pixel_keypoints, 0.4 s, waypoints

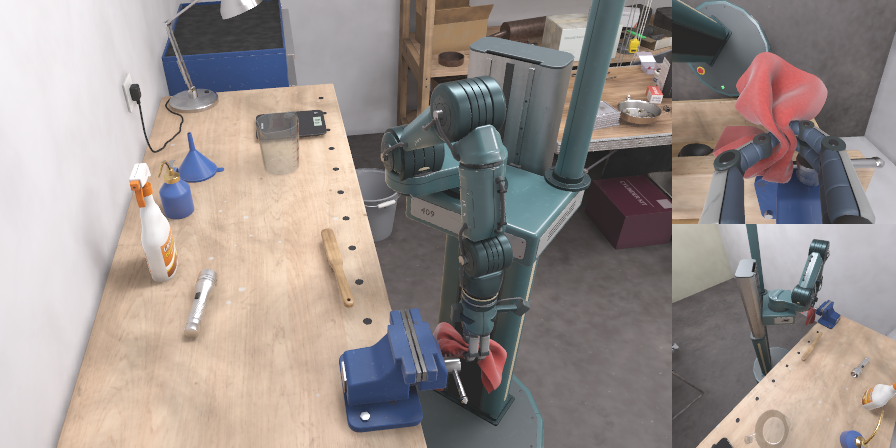R 246 230 1080, 4 80 59, 11 59 -80, 0, tips 0 -8 119, 10 5 122, -10 6 122. Camera 1765, -4 -80 -60

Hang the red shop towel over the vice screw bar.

R640615500626659527641717472t500459503i500539502m500536502
